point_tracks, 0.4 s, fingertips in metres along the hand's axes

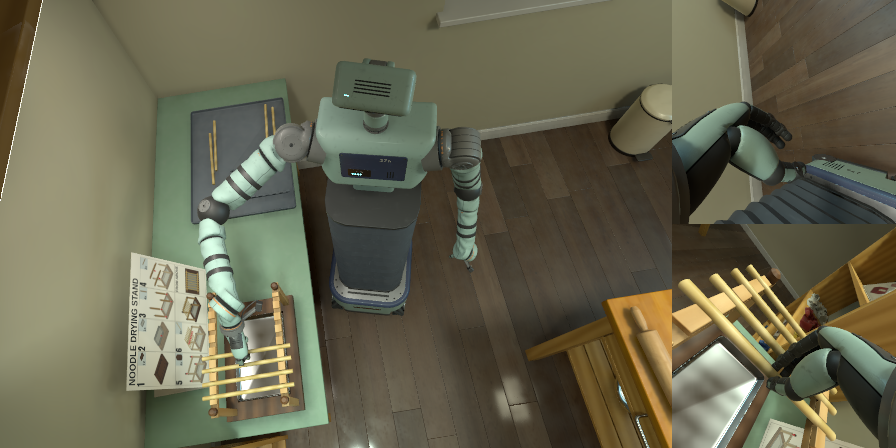R -262 371 1234, -1 42 91, 14 90 -42, 7, tips 13 29 104, 18 48 106, 3 49 105. L 505 126 1827, -34 39 85, -65 55 -51, 30, tips 13 -18 104, 17 -61 105, 3 -60 105. Base. Camera 2300, -6 -41 -91
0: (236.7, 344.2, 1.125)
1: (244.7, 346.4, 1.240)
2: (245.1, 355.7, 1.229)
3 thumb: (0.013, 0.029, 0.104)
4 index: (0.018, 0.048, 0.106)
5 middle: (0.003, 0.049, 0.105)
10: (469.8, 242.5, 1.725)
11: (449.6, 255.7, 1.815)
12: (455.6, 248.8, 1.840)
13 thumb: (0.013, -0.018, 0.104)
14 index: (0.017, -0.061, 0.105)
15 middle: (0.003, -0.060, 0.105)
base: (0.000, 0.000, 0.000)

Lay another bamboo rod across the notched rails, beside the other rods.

0: (236.6, 343.9, 1.126)
1: (244.6, 346.3, 1.240)
2: (245.0, 355.2, 1.230)
3 thumb: (0.014, 0.029, 0.104)
4 index: (0.018, 0.049, 0.106)
10: (469.8, 242.4, 1.725)
11: (449.6, 255.6, 1.815)
12: (455.6, 248.8, 1.840)
